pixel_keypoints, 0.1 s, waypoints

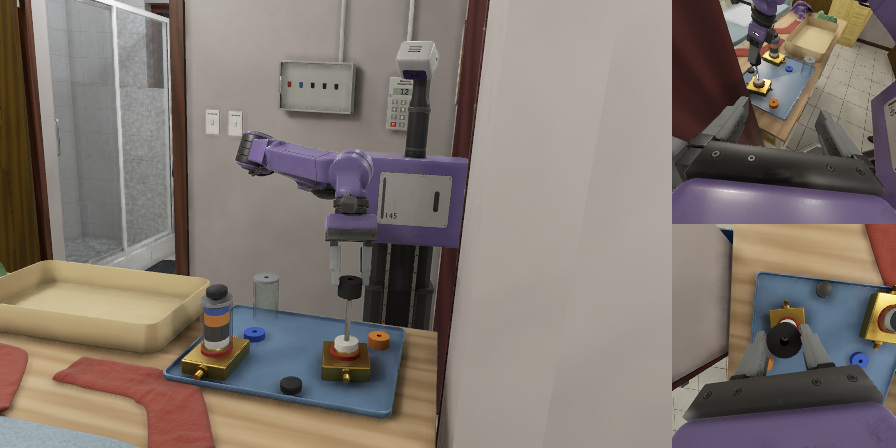R 27 105 942, -1 99 -11, -99 -2 -11, 45. L 335 -63 1100, -87 48 -9, -19 -15 97, 94. Base. Camera 521, 5 -97 -24

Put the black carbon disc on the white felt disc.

R513518510527610510497610510 L693418500 B500500500
